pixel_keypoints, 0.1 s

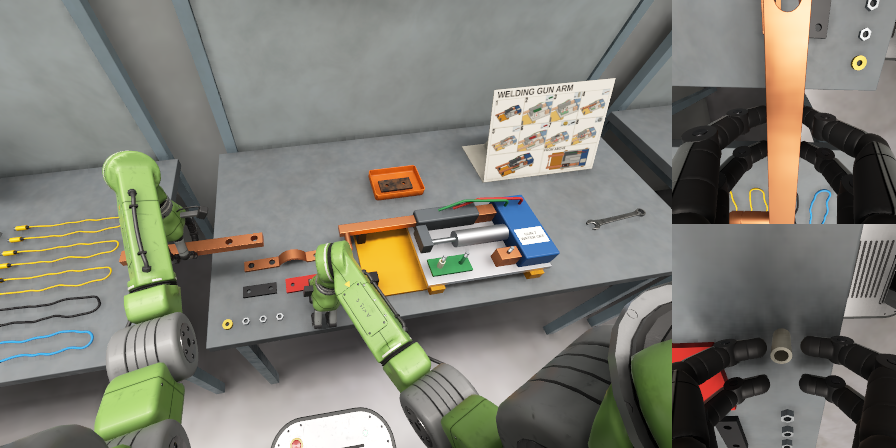R -44 226 847, -17 59 79, 16 80 -57, 26, tips 18 -21 131, 18 21 131, -18 21 130, -18 -21 131. L -359 58 764, 0 58 81, 16 80 -57, 23, tips 19 20 146, 18 -20 146, -18 -19 146, -18 20 146. Base. Head -9 54. Camera 820, 0 -58 -81

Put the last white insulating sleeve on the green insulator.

R489596499482616496484635503t501505500i500495500m500495500r500505500 L328488493350540500350526489t500473486i500539477m500538478r500462478 B500500500
